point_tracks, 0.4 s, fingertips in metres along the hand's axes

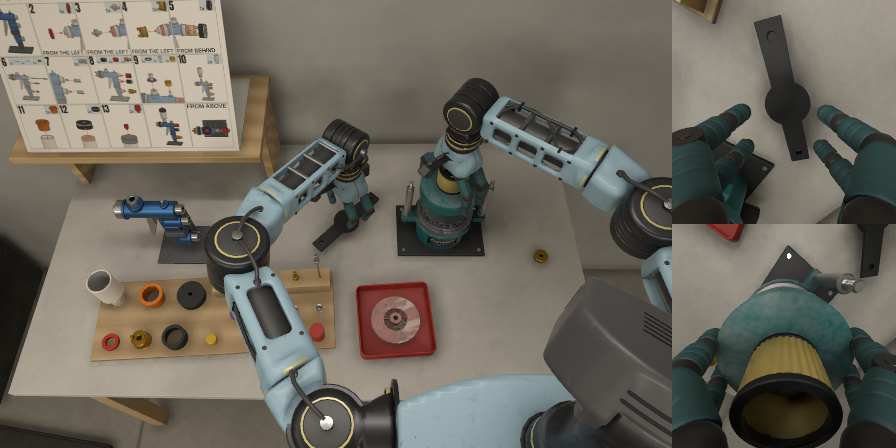R 223 -76 1003, 5 49 87, -60 -68 42, 104, tips 19 -60 131, 19 61 131, -19 62 131, -19 -59 132. L 27 -36 1112, 5 50 87, -52 -73 45, 57, tips 18 37 131, 19 -37 131, -19 -37 131, -19 37 131. Base. Camera 1032, -4 -49 -87
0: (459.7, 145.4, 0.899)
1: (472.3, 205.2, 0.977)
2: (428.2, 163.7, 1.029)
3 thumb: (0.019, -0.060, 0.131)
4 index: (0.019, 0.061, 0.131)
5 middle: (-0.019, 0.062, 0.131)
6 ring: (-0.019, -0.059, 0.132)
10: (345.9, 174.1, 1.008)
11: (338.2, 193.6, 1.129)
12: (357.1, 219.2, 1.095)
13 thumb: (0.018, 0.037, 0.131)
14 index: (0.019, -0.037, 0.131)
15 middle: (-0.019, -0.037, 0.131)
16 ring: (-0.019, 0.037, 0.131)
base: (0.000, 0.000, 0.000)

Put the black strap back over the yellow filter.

0: (458.2, 150.5, 0.910)
1: (468.0, 206.4, 0.991)
2: (429.8, 170.0, 1.037)
3 thumb: (0.018, -0.038, 0.134)
4 index: (0.021, 0.026, 0.134)
5 middle: (-0.017, 0.026, 0.134)
6 ring: (-0.017, -0.026, 0.134)
10: (342.4, 179.8, 1.023)
11: (332.1, 200.1, 1.142)
12: (356.7, 221.3, 1.113)
13 thumb: (0.018, 0.036, 0.131)
14 index: (0.019, -0.036, 0.131)
15 middle: (-0.019, -0.036, 0.132)
16 ring: (-0.019, 0.036, 0.131)
